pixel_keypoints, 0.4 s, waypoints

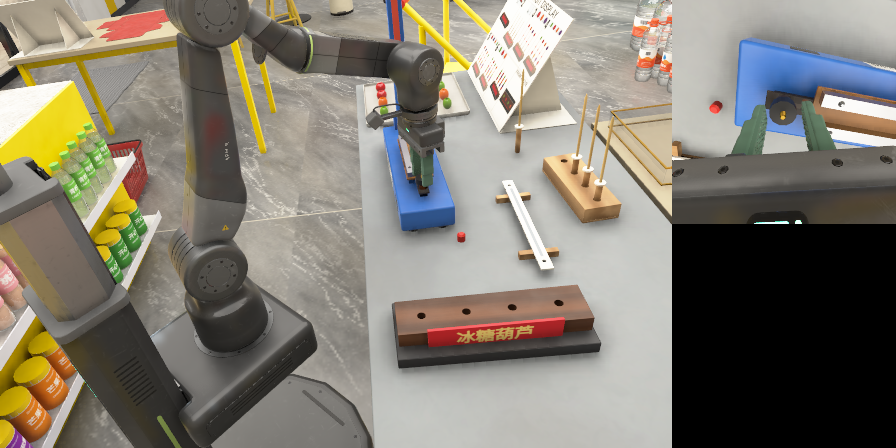R 175 -100 1025, 15 79 60, -30 -54 79, 35. Base. Camera 664, -15 -79 -60

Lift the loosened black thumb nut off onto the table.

R582346500586438500584416500
